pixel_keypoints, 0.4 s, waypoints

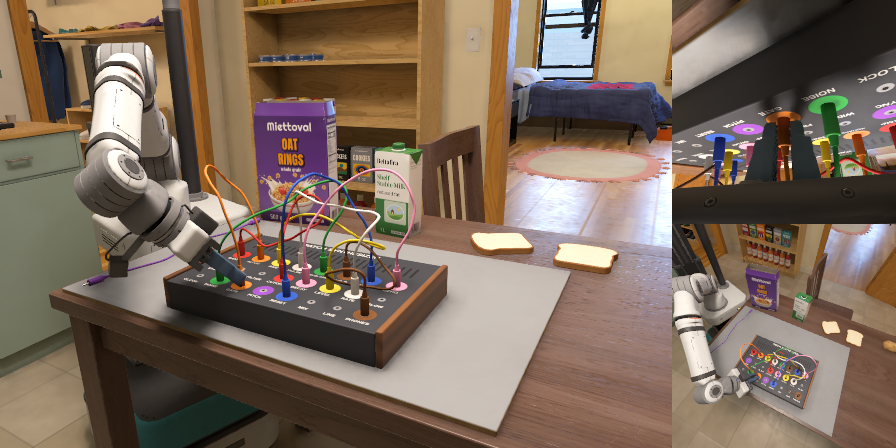R -155 76 807, 60 58 55, -51 -25 82, 10. Base. Camera 392, -3 -95 -30

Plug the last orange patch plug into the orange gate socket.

R338506500403580494394566506 B500500500
